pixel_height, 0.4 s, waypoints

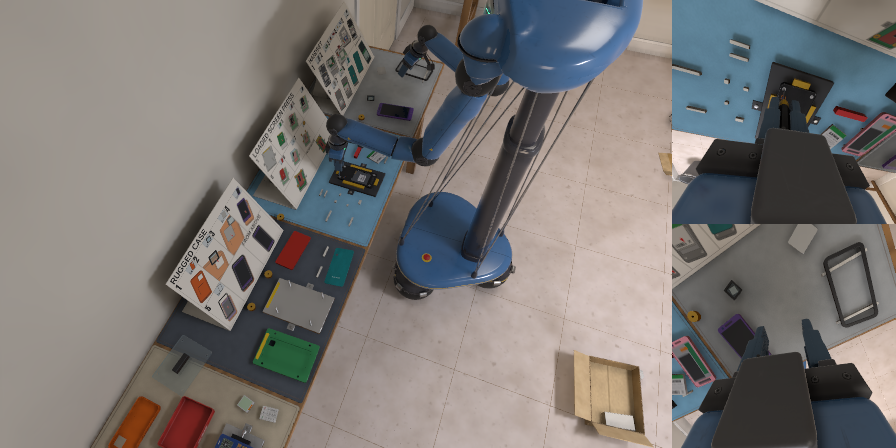R 244 1373 1611, -27 93 24, 65 -1 76, 50. L -44 1426 1141, 0 100 0, 27 0 96, 16. Base. Camera 1518, -3 85 52, 100 4 0

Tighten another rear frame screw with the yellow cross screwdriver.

R404069145500500500500 L338165088500611500484 B500500500
